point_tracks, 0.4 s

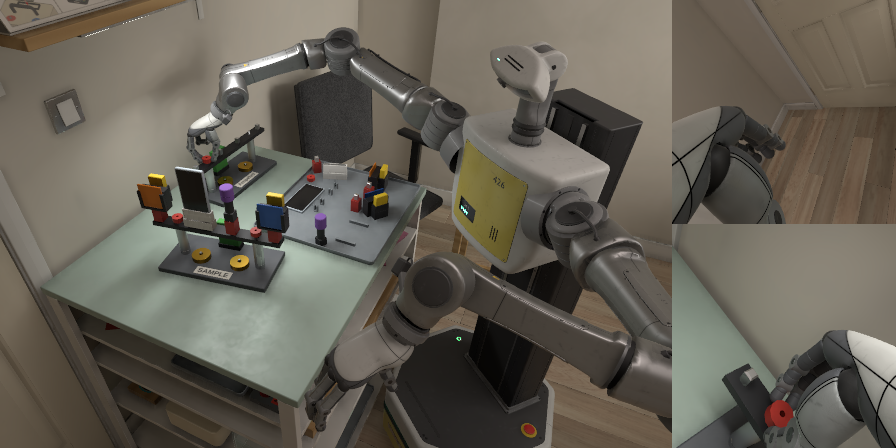R -395 -203 1468, 0 79 61, -100 -4 5, 23, tips 15 30 134, 26 69 136, 7 70 135, -11 43 72. L 26 253 718, 0 79 61, 93 -23 30, 104, tips 9 10 133, 25 -112 135, 6 -113 135, -11 -113 131. Base. Camera 872, 0 -79 -61
0: (198.5, 120.3, 1.395)
1: (212.5, 156.7, 1.467)
2: (198.6, 156.3, 1.469)
3: (0.015, 0.030, 0.134)
4: (0.026, 0.069, 0.136)
5: (0.007, 0.070, 0.135)
6: (-0.011, 0.043, 0.072)
10: (354.5, 341.1, 0.645)
11: (389.7, 379.5, 0.737)
12: (313.6, 407.3, 0.700)
13: (0.009, 0.010, 0.133)
14: (0.025, -0.112, 0.135)
15: (0.006, -0.113, 0.135)
16: (-0.011, -0.113, 0.131)
base: (0.000, 0.000, 0.000)

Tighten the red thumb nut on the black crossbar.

0: (198.5, 119.9, 1.395)
1: (209.2, 156.4, 1.467)
2: (201.6, 156.2, 1.468)
3: (0.019, 0.066, 0.119)
4: (0.023, 0.052, 0.129)
5: (0.006, 0.054, 0.127)
6: (-0.011, 0.043, 0.067)
10: (354.4, 341.9, 0.645)
11: (389.6, 380.2, 0.736)
12: (313.6, 408.1, 0.699)
